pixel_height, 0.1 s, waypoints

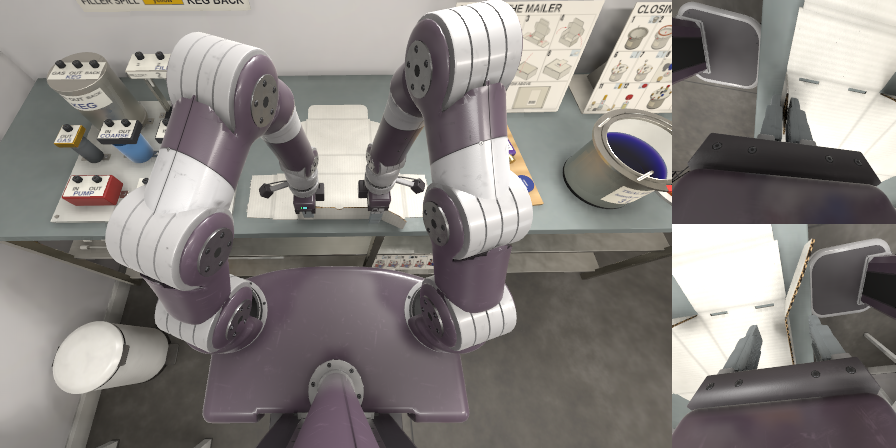R 99 679 350, 1 100 1, 2 1 -100, 66. L -74 689 346, 0 100 -1, -2 1 100, 12. Base. Head 0 66. Camera 741, 0 91 40, 100 0 0

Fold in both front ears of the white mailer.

R378203087500500500500 L307209052500500500488 B500500500 E499500
